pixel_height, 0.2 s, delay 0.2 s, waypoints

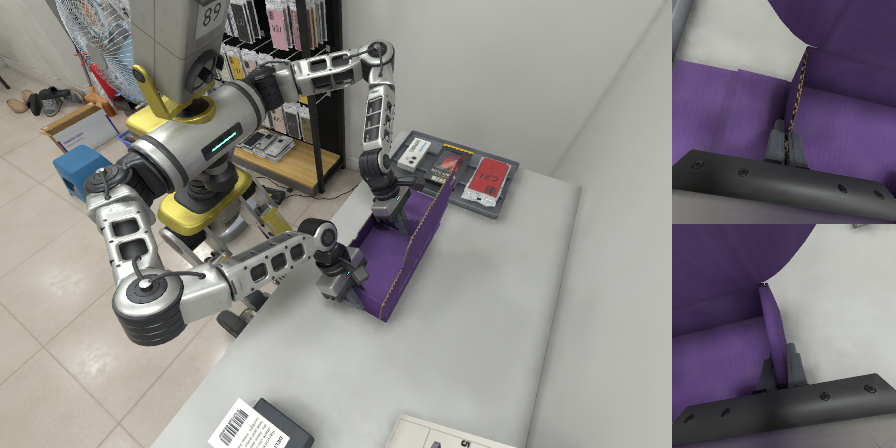R 26 672 309, 40 88 -25, -54 0 -84, 9. L 153 683 519, 41 87 -26, -54 0 -84, 2. Base. Camera 702, -3 78 62, 100 4 0

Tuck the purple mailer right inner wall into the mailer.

R360305006499500499498 L403229015500500500498 B500500500
